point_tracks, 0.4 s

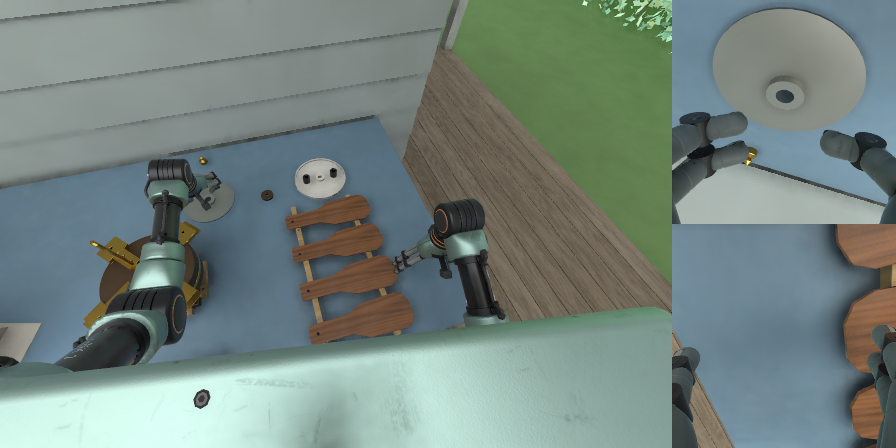R 237 106 713, 0 50 86, -99 9 -5, 126, tips 0 -75 146, 12 74 147, -12 74 147. L -423 -95 827, -21 8 97, -78 59 -22, 49, tips 0 34 130, 12 -32 131, -12 -32 131. Base. Camera 750, 0 -50 -87
0: (437.4, 242.8, 0.609)
1: (448.8, 259.6, 0.717)
2: (396.0, 264.9, 0.709)
3: (0.000, -0.075, 0.146)
4: (0.012, 0.074, 0.147)
5: (-0.012, 0.074, 0.147)
10: (187.2, 184.3, 0.710)
11: (190.2, 199.1, 0.819)
12: (209.7, 186.6, 0.834)
13: (0.000, 0.034, 0.130)
14: (0.012, -0.032, 0.131)
15: (-0.012, -0.032, 0.131)
base: (0.000, 0.000, 0.000)

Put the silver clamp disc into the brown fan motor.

10: (188.4, 185.2, 0.719)
11: (191.2, 199.6, 0.828)
12: (210.4, 187.2, 0.843)
13: (0.000, 0.033, 0.131)
